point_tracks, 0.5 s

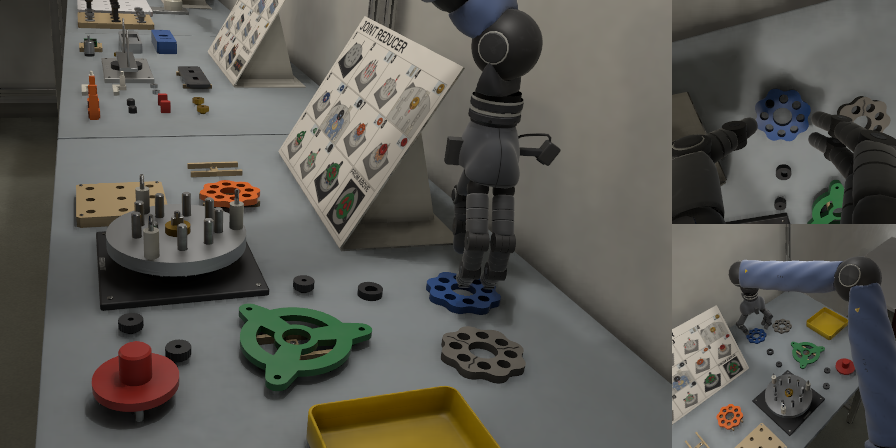R 169 41 899, -8 91 40, 4 41 -91, 69, tips 0 -46 175, 15 45 176, -15 45 176. Base. Camera 450, 8 -91 -41
0: (484.6, 165.6, 0.851)
1: (461.9, 240.4, 0.939)
2: (476.8, 272.0, 0.858)
3: (0.000, -0.046, 0.175)
4: (0.015, 0.045, 0.176)
5: (-0.015, 0.045, 0.176)
base: (0.000, 0.000, 0.000)

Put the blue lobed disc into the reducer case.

0: (481.5, 181.6, 0.857)
1: (459.2, 254.4, 0.946)
2: (473.8, 287.1, 0.864)
4: (0.015, 0.046, 0.176)
